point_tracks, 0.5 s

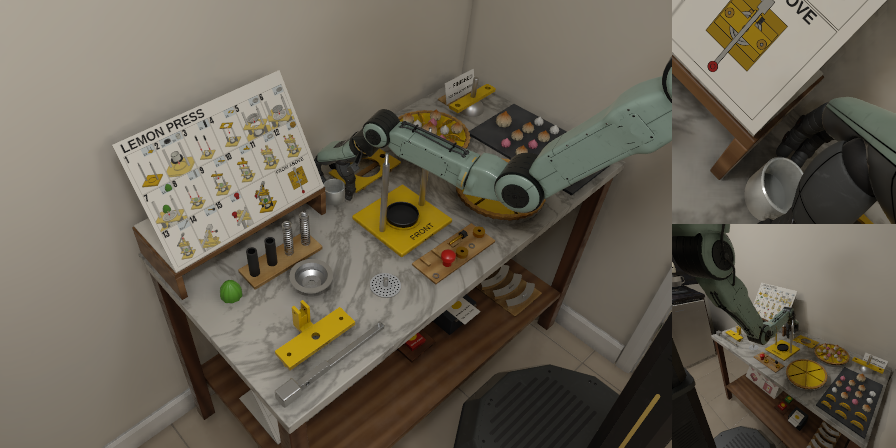R -4 -95 1610, 1 71 71, -81 -41 42, 71, tips 19 11 149, 31 102 150, 8 101 150, -13 48 80. Base. Camera 1116, -1 -70 -71
0: (332.8, 150.4, 1.525)
1: (347.6, 193.6, 1.591)
2: (319.5, 180.1, 1.629)
3: (0.019, 0.011, 0.149)
4: (0.031, 0.102, 0.150)
5: (0.008, 0.101, 0.150)
6: (-0.013, 0.048, 0.080)
base: (0.000, 0.000, 0.000)

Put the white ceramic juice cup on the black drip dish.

0: (332.8, 150.4, 1.525)
1: (342.2, 191.0, 1.598)
2: (324.6, 182.5, 1.622)
3: (0.019, 0.020, 0.149)
4: (0.031, 0.093, 0.150)
5: (0.008, 0.093, 0.150)
6: (-0.013, 0.049, 0.080)
base: (0.000, 0.000, 0.001)
